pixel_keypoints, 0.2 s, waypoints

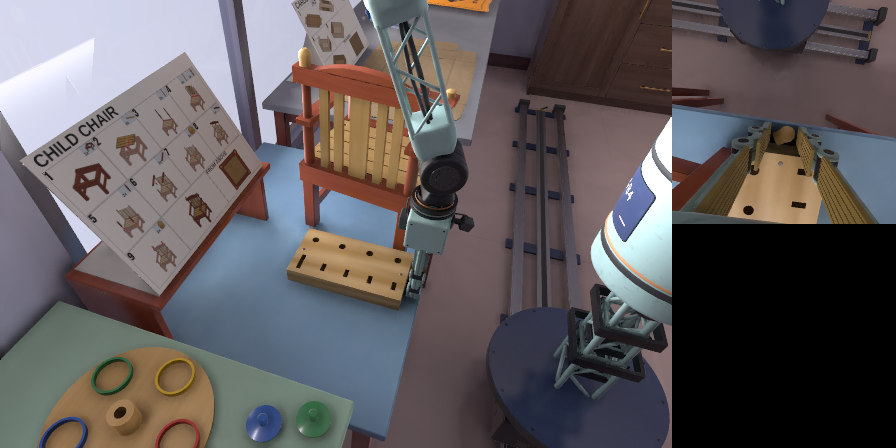R 192 135 995, 0 72 69, -31 66 -69, 47. Base. Camera 819, 0 -72 -70

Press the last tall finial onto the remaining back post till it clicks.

R586533502581569502576600502
